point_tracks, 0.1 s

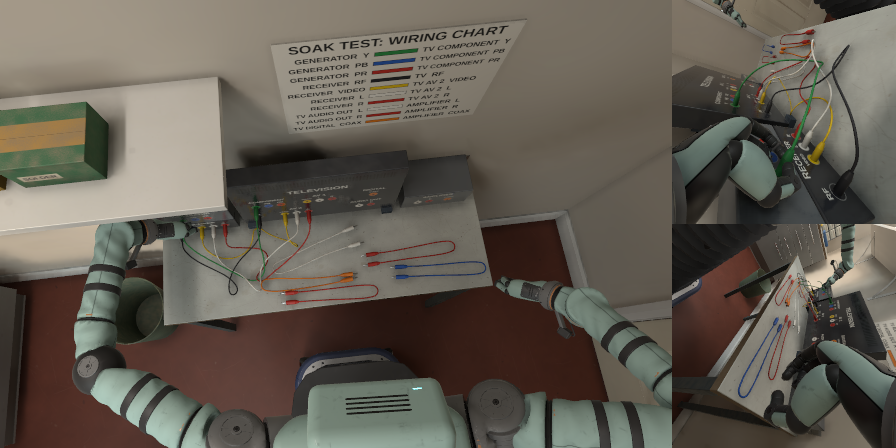R 430 145 1098, 7 -13 99, -98 -18 5, 8, tips 15 24 90, 15 54 92, 5 36 62. L -396 12 1158, -4 -11 99, -100 8 -3, 1, tips 15 -30 90, 15 -49 92, 6 -38 53. Base. Camera 1218, 0 -28 -96
0: (526.3, 295.8, 0.979)
1: (514.9, 282.6, 1.097)
2: (503.4, 280.4, 1.099)
3: (0.015, 0.024, 0.090)
4: (0.015, 0.054, 0.092)
5: (0.005, 0.036, 0.062)
10: (167.7, 233.6, 1.039)
11: (179.1, 227.9, 1.158)
12: (187.1, 227.2, 1.158)
13: (0.015, -0.030, 0.090)
14: (0.015, -0.049, 0.092)
15: (0.006, -0.038, 0.053)
base: (0.000, 0.000, 0.000)

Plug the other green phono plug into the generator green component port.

0: (526.3, 295.8, 0.979)
1: (514.9, 282.6, 1.097)
2: (503.4, 280.5, 1.098)
4: (0.015, 0.054, 0.091)
10: (167.3, 231.9, 1.040)
11: (179.0, 226.0, 1.158)
12: (186.7, 225.4, 1.159)
13: (0.018, -0.050, 0.077)
14: (0.020, -0.029, 0.076)
